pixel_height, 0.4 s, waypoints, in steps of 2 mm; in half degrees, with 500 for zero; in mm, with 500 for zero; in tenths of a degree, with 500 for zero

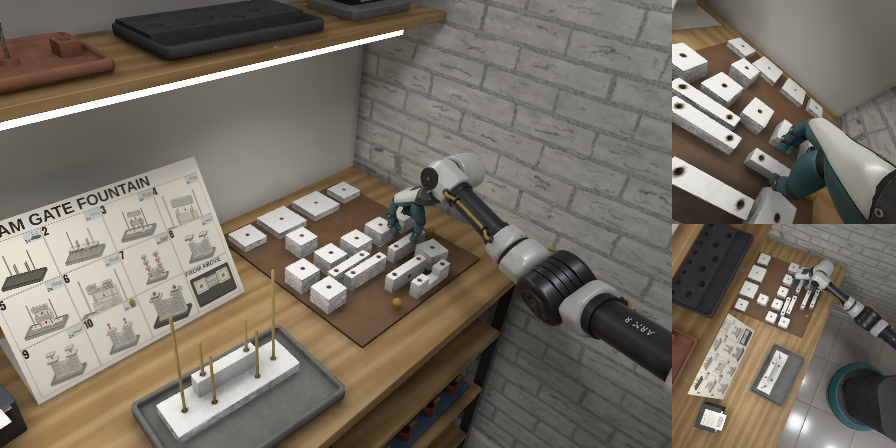R 201 700 1013, 0 100 0, -71 0 70, 34, tips 15 22 124, 24 72 126, 6 71 125, -10 40 66, -21 39 59. Base. Camera 1575, 3 56 83, 100 -6 0

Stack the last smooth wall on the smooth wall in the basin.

R402242421500500500499t500500500i500500500m500500500r500500500l500500500 B500500500
